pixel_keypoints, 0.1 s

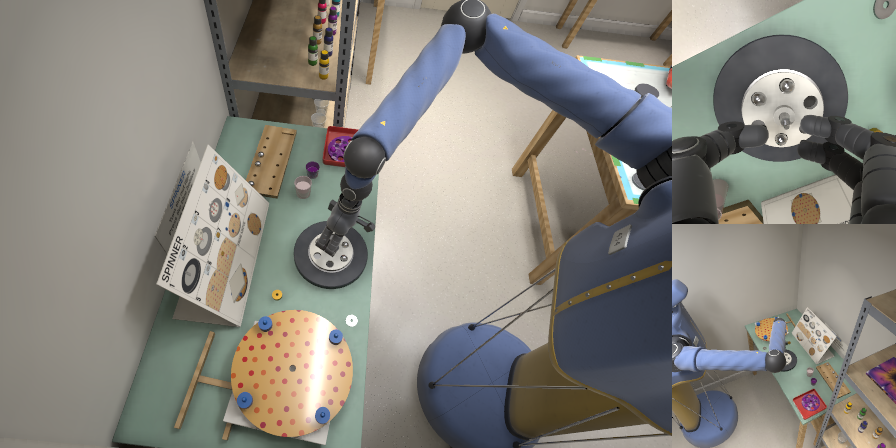R -1 46 1161, -19 53 83, -54 65 -54, 32, tips 0 -28 159, 15 26 160, -15 26 160. Base. Camera 1114, 6 -52 -85

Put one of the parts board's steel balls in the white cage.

R503477505497503503492520506t500504500i500496500m500496501 B500500500
